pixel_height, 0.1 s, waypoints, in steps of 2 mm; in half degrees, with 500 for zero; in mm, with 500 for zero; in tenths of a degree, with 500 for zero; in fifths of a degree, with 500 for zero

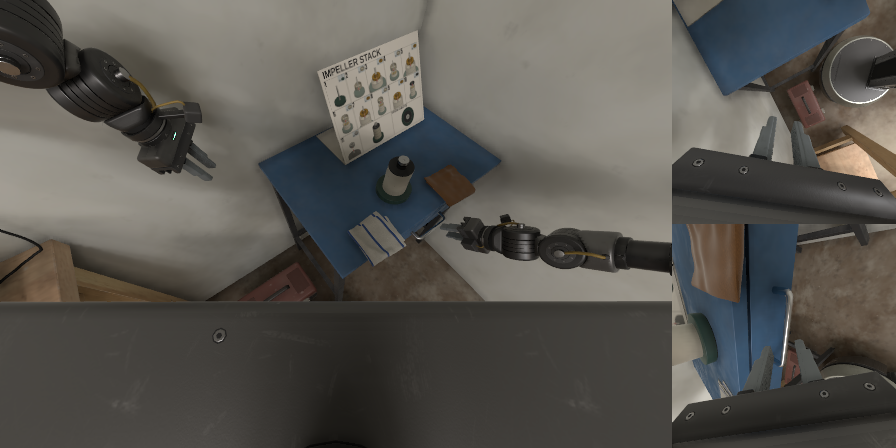R 367 667 330, -41 75 52, 67 64 -38, 31. L -287 388 344, 21 97 15, -6 16 -99, 22. Base. Head 0 62. Camera 1440, 0 88 47, 100 0 0

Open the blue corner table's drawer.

R441229375494523518500 L206169526501501500500 B500500499 E503498
